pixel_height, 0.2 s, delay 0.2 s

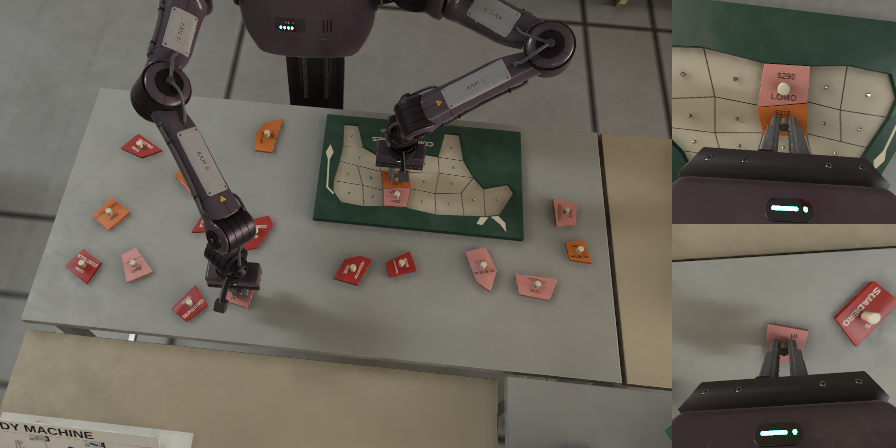R -207 1323 484, 0 100 0, -100 0 7, 12. L 161 1315 783, 0 100 0, -99 0 10, 12. Base. Camera 1345, 1 90 44, 100 -1 0

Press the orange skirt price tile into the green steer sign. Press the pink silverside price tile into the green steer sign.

R238289028500500500488 L395175031500500500518 B500500500
